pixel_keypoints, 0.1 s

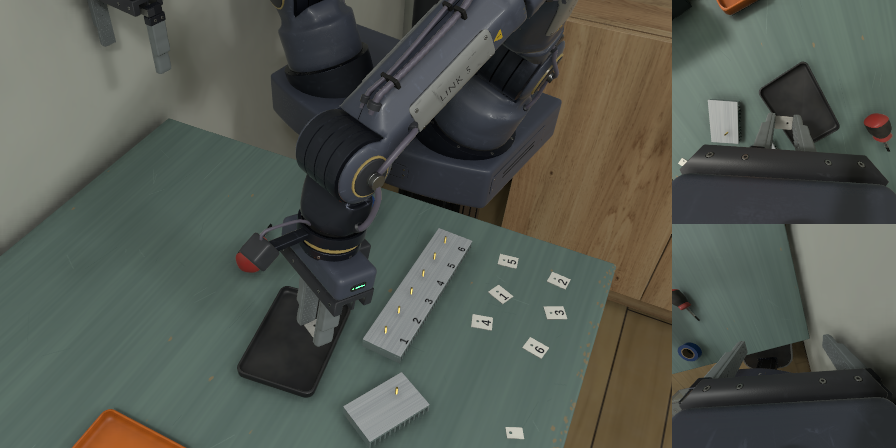R -282 -244 930, 0 72 69, -78 -43 45, 110. L -23 112 748, -14 78 61, -55 -58 61, 25. Camera 656, 0 -73 -69

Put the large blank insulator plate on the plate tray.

R279125500329261500270217500 L471533530454631527472666532
